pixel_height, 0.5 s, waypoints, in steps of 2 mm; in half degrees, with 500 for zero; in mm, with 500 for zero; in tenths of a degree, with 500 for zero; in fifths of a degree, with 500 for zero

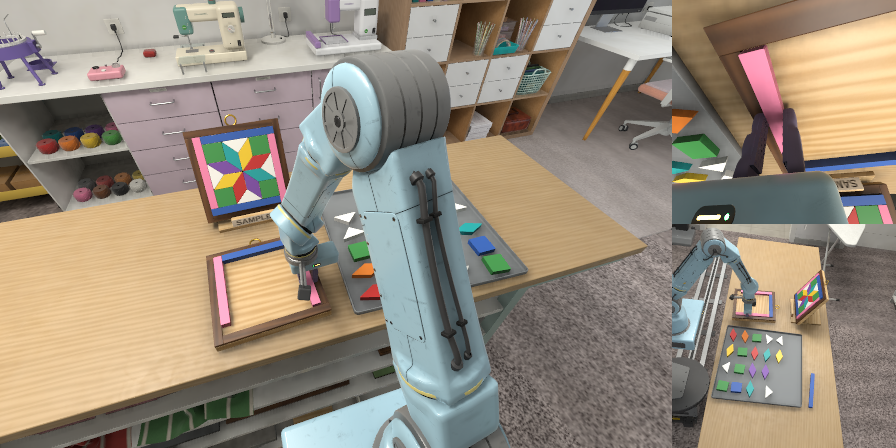R -73 603 425, 0 100 0, -94 0 -35, 18. Base. Head -17 45. Camera 1507, 0 71 71, 100 0 0

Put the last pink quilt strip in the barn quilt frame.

R303279452500500500515 B500500500
